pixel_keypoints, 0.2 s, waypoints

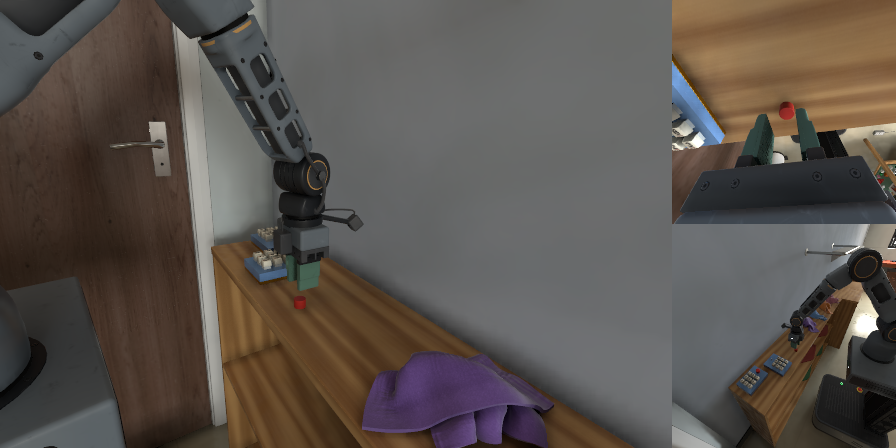R -60 96 608, -2 96 29, 54 25 -80, 30. Base. Camera 318, 2 -96 -28

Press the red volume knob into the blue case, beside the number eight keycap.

R466484499461573498473588498 B500500500
